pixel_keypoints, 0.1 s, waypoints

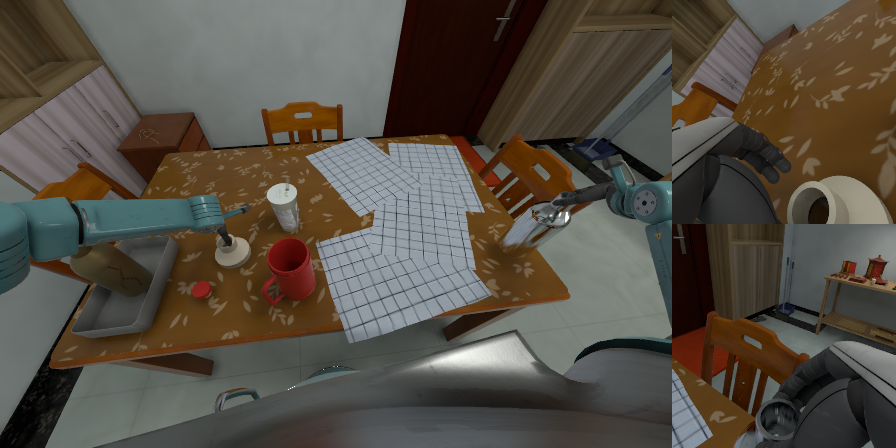R 574 -62 557, -21 9 97, 93 -29 23, 33, tips 14 23 124, 21 70 125, 4 72 125. L -352 33 688, 0 61 79, 74 53 -41, 63, tips 15 -7 125, 21 -86 126, 4 -86 125. Base. Head -13 52. Camera 679, 0 -61 -79

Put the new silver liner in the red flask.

R780422459701452462710442463t503523493i499484496m500491497 L367476500394527497377503502t500500500i500500500m500500500 B500500500 E502499
